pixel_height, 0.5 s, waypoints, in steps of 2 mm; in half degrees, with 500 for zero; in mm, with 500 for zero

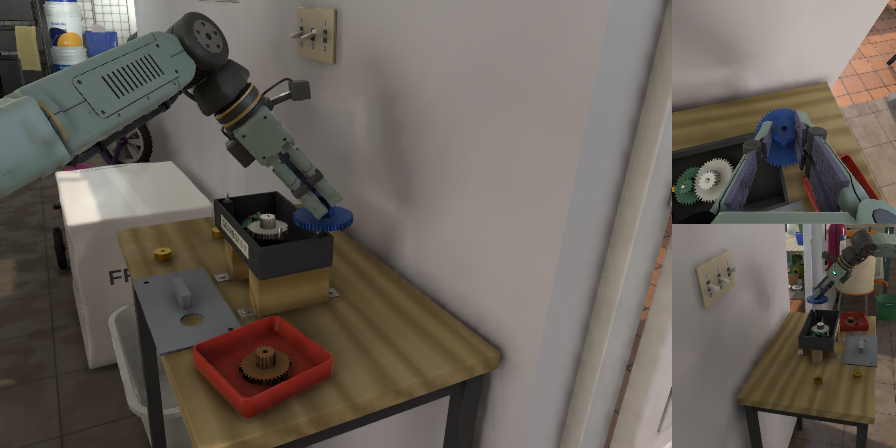R -15 247 709, 63 76 16, 24 0 -97, 27. Camera 1214, 1 38 93, 100 -3 0

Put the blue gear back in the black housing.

R275196471500493501495
